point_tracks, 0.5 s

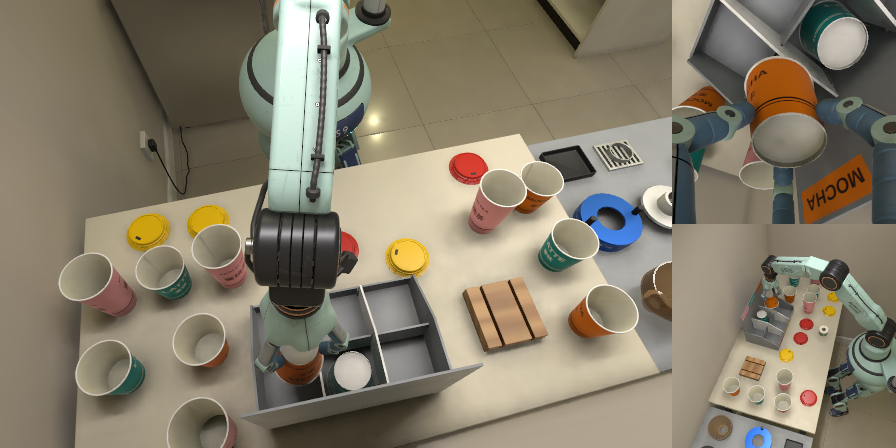R -54 166 597, -7 57 82, 31 79 -53, 56, tips 0 -34 146, 32 18 146, -32 18 146. Base. Camera 823, 0 -48 -88
0: (297.1, 305.3, 0.499)
1: (290.4, 315.8, 0.617)
2: (304.4, 366.2, 0.577)
3: (0.000, -0.034, 0.146)
4: (0.032, 0.018, 0.146)
5: (-0.032, 0.018, 0.146)
base: (0.000, 0.000, 0.000)

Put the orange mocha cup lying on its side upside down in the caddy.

0: (268.8, 324.5, 0.494)
1: (279.1, 338.8, 0.608)
2: (284.1, 381.6, 0.572)
4: (0.028, 0.016, 0.145)
5: (-0.028, 0.016, 0.145)
